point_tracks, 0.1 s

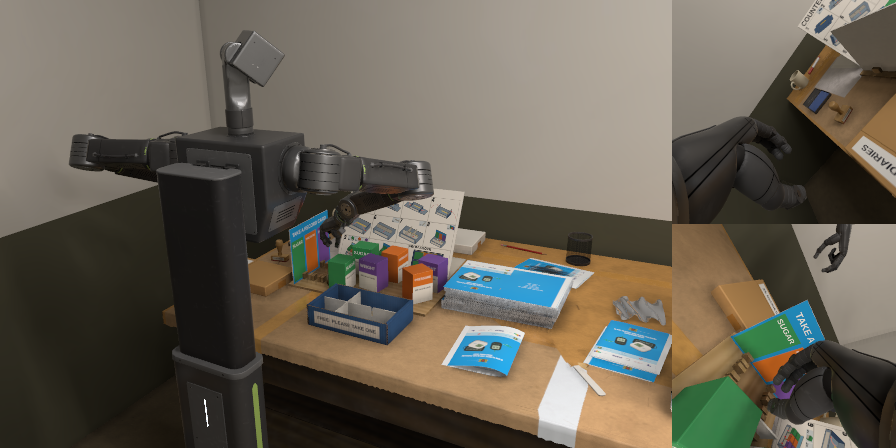R -11 64 2022, 15 77 62, -86 -22 47, 15, tips 12 26 105, 20 53 105, 5 53 105, -9 34 56, -18 33 50. L -428 -47 2112, 0 84 54, -57 45 -69, 40, tips 13 -13 104, 20 -65 106, 5 -66 105, -9 -34 55, -18 -33 50. Base. Camera 1672, -3 -94 -33
0: (325.8, 213.8, 1.947)
1: (336.2, 244.0, 2.013)
2: (327.0, 241.6, 2.030)
3: (0.012, 0.026, 0.105)
4: (0.020, 0.053, 0.105)
5: (0.005, 0.053, 0.105)
6: (-0.009, 0.034, 0.056)
7: (-0.018, 0.033, 0.050)
10: (203.8, 177.7, 2.047)
11: (201.4, 212.8, 2.092)
12: (214.0, 205.2, 2.133)
13: (0.013, -0.013, 0.104)
14: (0.020, -0.065, 0.106)
15: (0.005, -0.066, 0.105)
16: (-0.009, -0.034, 0.055)
17: (-0.018, -0.033, 0.050)
base: (0.000, 0.000, 0.000)

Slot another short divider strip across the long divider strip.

0: (326.2, 213.8, 1.946)
1: (336.5, 244.0, 2.012)
2: (327.4, 241.5, 2.028)
5: (0.005, 0.052, 0.105)
6: (-0.009, 0.034, 0.055)
10: (204.0, 177.5, 2.045)
11: (201.5, 212.7, 2.090)
12: (214.2, 205.0, 2.131)
13: (0.013, -0.014, 0.104)
16: (-0.009, -0.034, 0.054)
17: (-0.018, -0.033, 0.049)
base: (0.018, 0.022, -0.001)
